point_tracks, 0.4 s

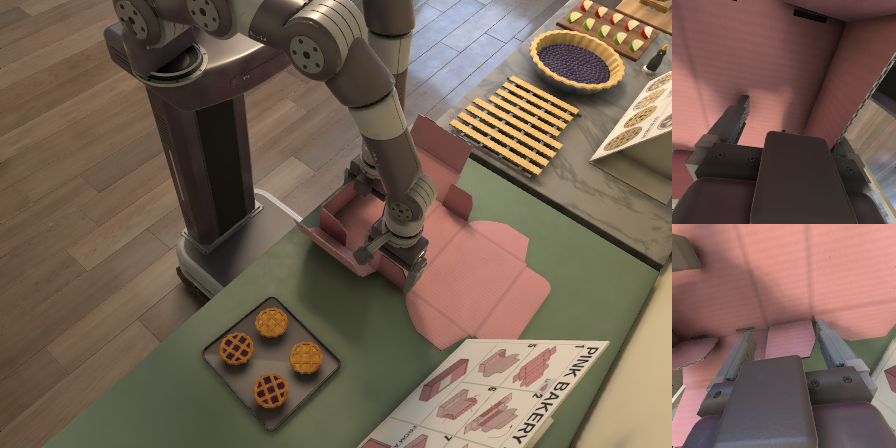R 103 87 981, -7 58 81, 76 56 -34, 88. L 69 -42 1099, -8 57 82, -75 -57 32, 93. Base. Camera 876, 7 -58 -81
0: (399.2, 232.9, 0.883)
1: (366.7, 251.8, 0.999)
2: (411.3, 285.1, 0.962)
10: (375.0, 166.8, 1.001)
11: (346.9, 189.2, 1.117)
12: (387.7, 218.6, 1.081)
base: (0.000, 0.000, 0.000)

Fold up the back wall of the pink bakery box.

0: (393.9, 222.2, 0.873)
1: (361.6, 242.5, 0.989)
2: (406.5, 275.8, 0.952)
10: (376.0, 170.8, 1.006)
11: (346.7, 191.0, 1.123)
12: (387.1, 221.5, 1.089)
